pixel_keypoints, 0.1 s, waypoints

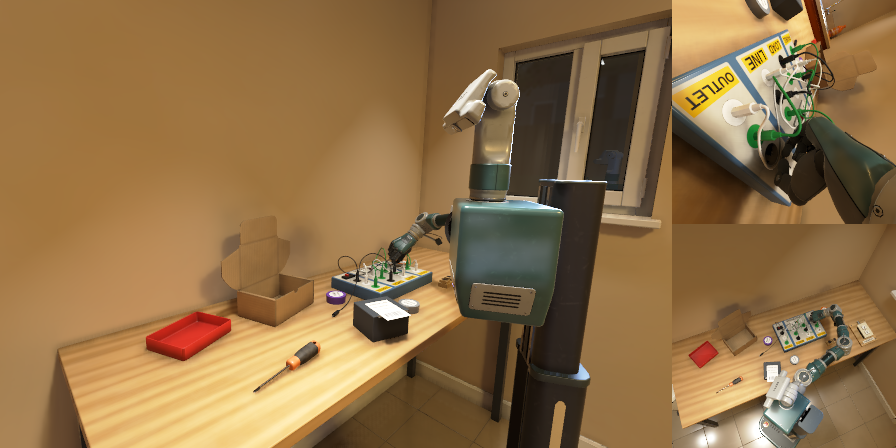R 261 173 1443, -34 82 46, -71 10 -70, 0, tips 17 37 107, 18 57 109, 7 44 74, -10 40 66, -21 39 60. Base. Camera 453, 2 -99 -16

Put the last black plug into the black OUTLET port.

R572517494561549494559550494t501500499i501500499m500500500r500500500l500500500 B500500500
